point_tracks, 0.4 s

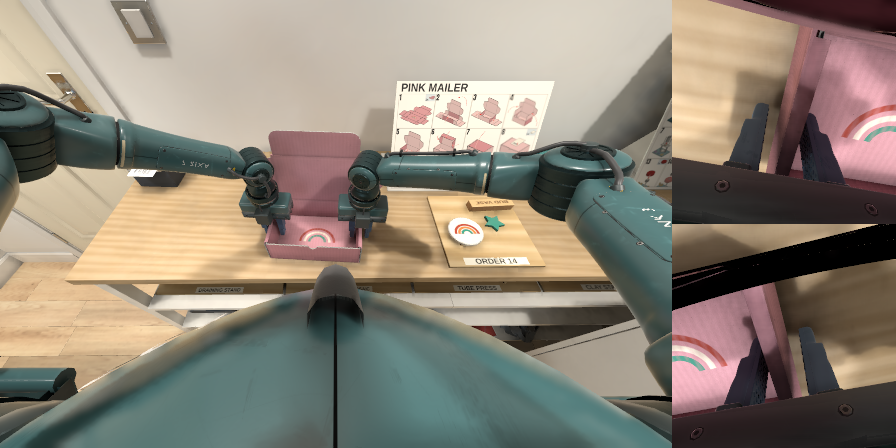R 62 21 642, 1 60 80, 100 4 -4, 28. L -161 14 647, 0 61 80, 100 6 -5, 28. Base. Head 0 53. Camera 1372, 0 -61 -80
0: (362.2, 200.2, 0.546)
1: (349.4, 230.7, 0.643)
2: (367.5, 231.5, 0.641)
10: (263.8, 197.0, 0.552)
11: (283.4, 228.8, 0.646)
12: (265.4, 227.7, 0.648)
base: (0.000, 0.000, 0.000)
head: (-0.002, 0.921)

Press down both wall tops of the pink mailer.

0: (366.1, 180.9, 0.499)
1: (351.6, 217.0, 0.596)
2: (371.2, 217.8, 0.594)
10: (256.4, 177.3, 0.506)
11: (278.6, 214.7, 0.600)
12: (259.4, 213.6, 0.603)
head: (-0.003, 0.920)
